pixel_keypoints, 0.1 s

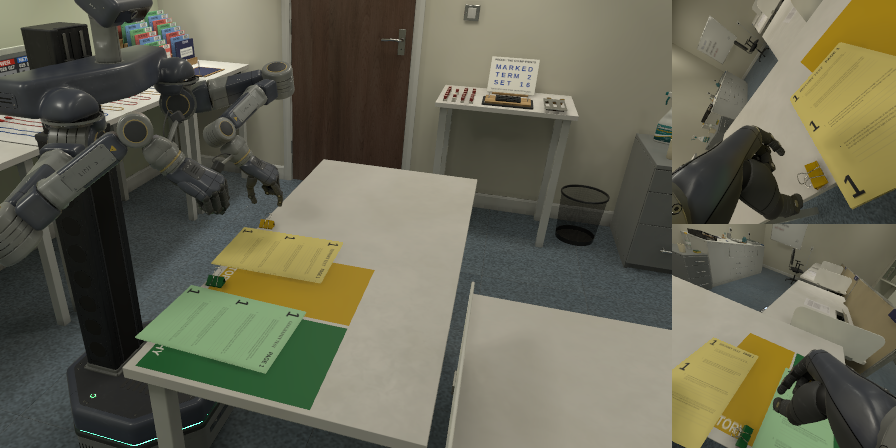R -259 -33 1171, 7 69 72, 96 15 -24, 0, tips 15 37 125, 16 57 126, 6 43 74, -10 41 66, -21 39 60. L -199 -66 1549, 3 76 65, -98 -11 17, 39, tips 15 -10 124, 15 -85 125, 6 -43 74, -10 -40 66, -21 -39 60. Base. Camera 1490, 3 -89 -45

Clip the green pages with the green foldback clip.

R367413500t500499500i500500500m500500500r500501500l500500500 L425412500423462499439465500t500501500i500500500m500500500r500500500l500500500 B500500500
